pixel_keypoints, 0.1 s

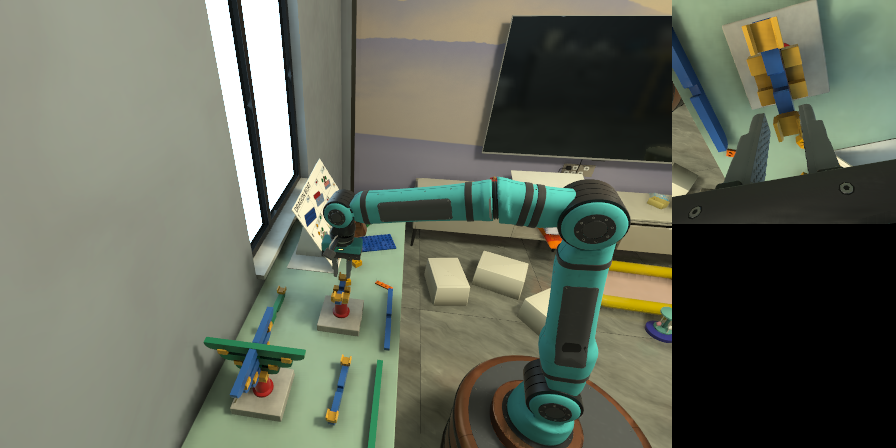R 19 146 1082, 1 83 56, -98 -10 17, 27. Camera 1639, -2 -83 -56

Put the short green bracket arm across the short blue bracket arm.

R509503517516553514502549518
